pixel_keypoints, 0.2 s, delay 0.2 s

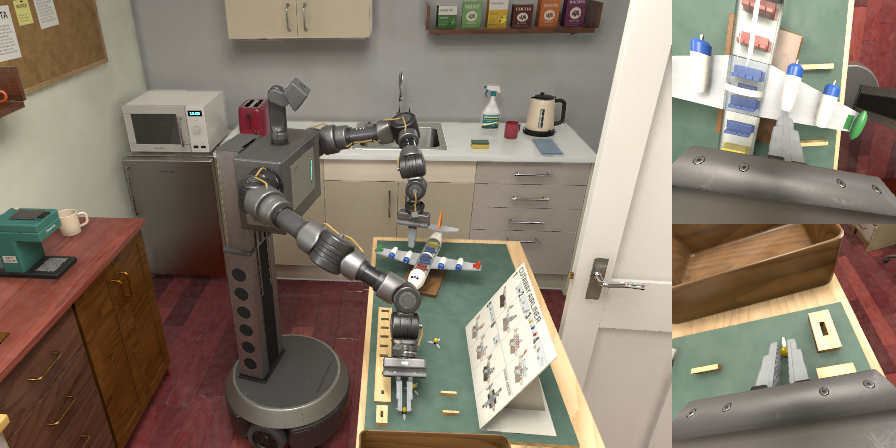R 176 470 1360, -5 94 -35, -100 -2 9, 12. L 274 71 1914, -3 94 33, -93 -15 33, 0. Base. Camera 1080, -2 -89 -46

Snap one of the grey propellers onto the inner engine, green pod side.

R567685496571756498564756497 L577481500 B500500500
